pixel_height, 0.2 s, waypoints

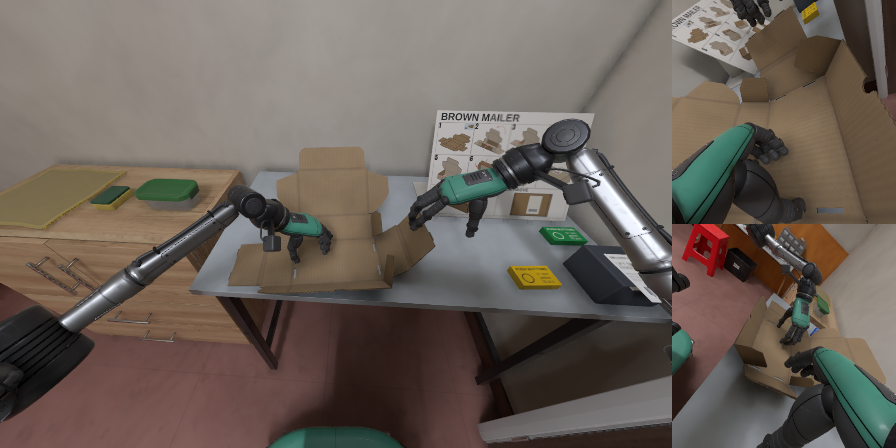R 222 330 334, -9 100 2, -99 -9 12, 96, tips 16 -12 123, 21 106 124, 4 106 126, -13 107 121, -27 102 103. L -64 450 363, 1 100 0, -91 1 -42, 59, tips 16 -10 124, 21 -83 126, 4 -84 125, -12 -86 122, -27 -84 111. Base. Head 0 34. Camera 467, 0 69 72, 100 0 0

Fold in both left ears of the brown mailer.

R441227136500500500500t500500500i500500500m500500500r500500500l500502499 L309257002499500500499t500500500i500500500m500500500r500500500l499496499 B500500500
